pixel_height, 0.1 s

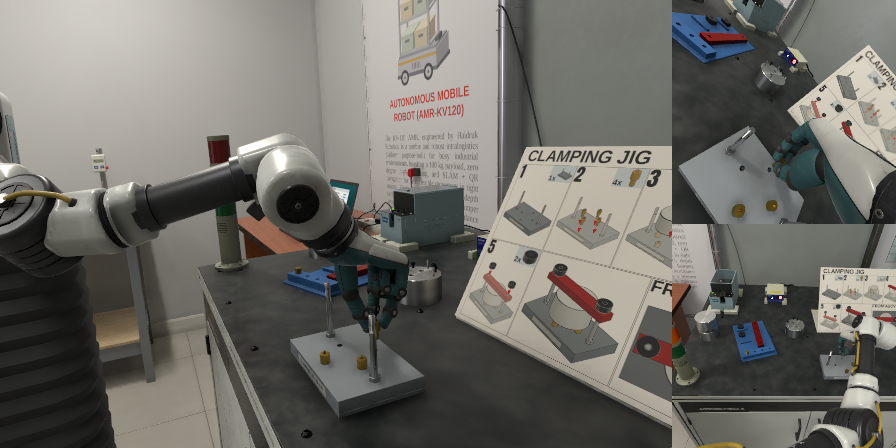R 33 239 564, 8 100 1, 73 -7 68, 2, tips 16 39 124, 24 52 125, 5 58 125, -10 43 56, -22 42 51. Base. Camera 282, -1 19 98, 100 6 0

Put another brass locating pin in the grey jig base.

R373323038499500500498t501514495i499496498m500490495r500500500l500500500 B500500500
